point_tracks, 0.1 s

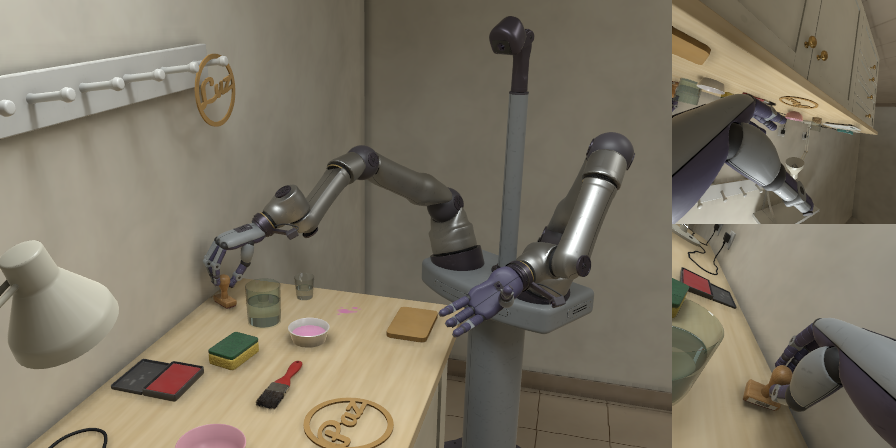R -268 134 1679, -31 94 13, -81 -20 -55, 23, tips 16 30 137, 24 70 138, 5 70 138, -13 65 134. L 273 161 1324, -41 0 -91, 73 -59 -33, 106, tips 17 13 136, 28 -115 137, 6 -116 138, -18 -116 134. Camera 732, -1 -95 -32
0: (237.8, 232.0, 1.664)
1: (231.0, 280.5, 1.691)
2: (214.8, 277.7, 1.667)
3: (0.016, 0.030, 0.137)
4: (0.024, 0.070, 0.138)
5: (0.005, 0.070, 0.138)
6: (-0.013, 0.065, 0.134)
10: (492.6, 301.6, 1.433)
11: (506.6, 289.5, 1.303)
12: (453.2, 326.3, 1.345)
13: (0.017, 0.013, 0.136)
14: (0.028, -0.115, 0.137)
15: (0.006, -0.116, 0.138)
16: (-0.018, -0.116, 0.134)

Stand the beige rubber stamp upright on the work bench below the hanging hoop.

0: (237.5, 233.9, 1.666)
1: (228.2, 281.9, 1.689)
2: (217.8, 280.2, 1.673)
3: (0.017, 0.039, 0.135)
4: (0.024, 0.065, 0.137)
5: (0.005, 0.065, 0.137)
10: (492.6, 301.6, 1.433)
11: (506.6, 289.4, 1.303)
12: (453.2, 326.2, 1.345)
15: (0.005, -0.116, 0.138)
16: (-0.017, -0.116, 0.134)
